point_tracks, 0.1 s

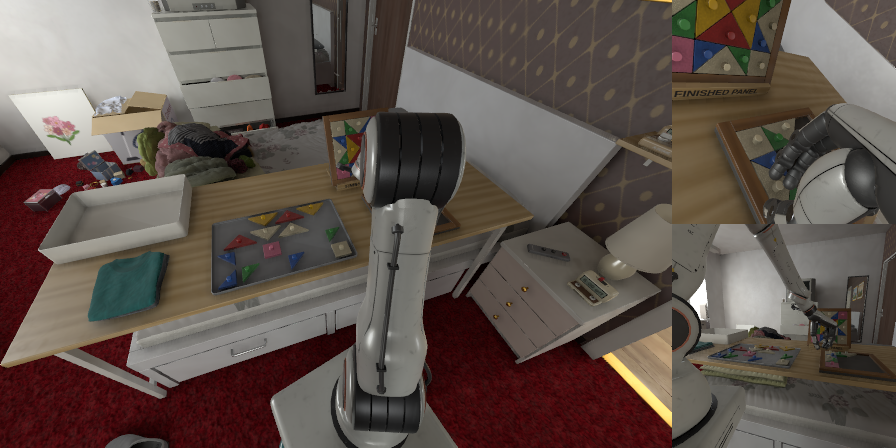R 162 -74 960, 2 66 75, 60 -61 52, 22, tips 22 45 177, 34 88 178, 9 88 178, -14 58 93, -30 55 84. Base. Camera 728, 0 -69 -72
0: (382.1, 178.0, 0.870)
1: (375.4, 206.5, 0.949)
2: (381.1, 200.2, 0.971)
3: (0.022, 0.045, 0.177)
4: (0.034, 0.088, 0.178)
5: (0.009, 0.088, 0.178)
6: (-0.014, 0.058, 0.093)
7: (-0.030, 0.055, 0.084)
base: (0.000, 0.000, 0.000)

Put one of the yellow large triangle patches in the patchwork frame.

0: (367.6, 176.0, 0.878)
1: (362.3, 204.6, 0.957)
2: (368.0, 198.2, 0.979)
3: (0.022, 0.044, 0.176)
4: (0.034, 0.087, 0.178)
5: (0.009, 0.087, 0.178)
6: (-0.014, 0.057, 0.093)
